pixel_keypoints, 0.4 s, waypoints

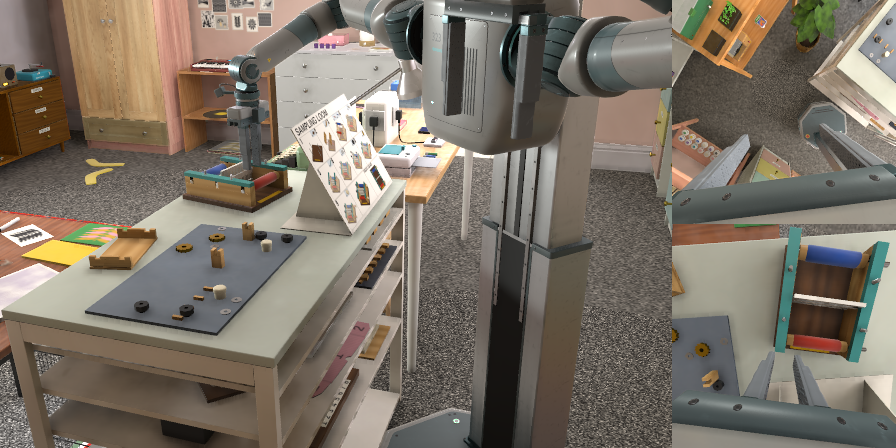R -235 -170 1893, 2 92 38, 51 -34 79, 34. L 187 -136 852, 2 92 38, -45 -33 83, 128. Base. Camera 698, -2 -92 -38

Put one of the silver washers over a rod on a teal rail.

R406377413403450414415440416 L653190499612322500686358500 B500500500
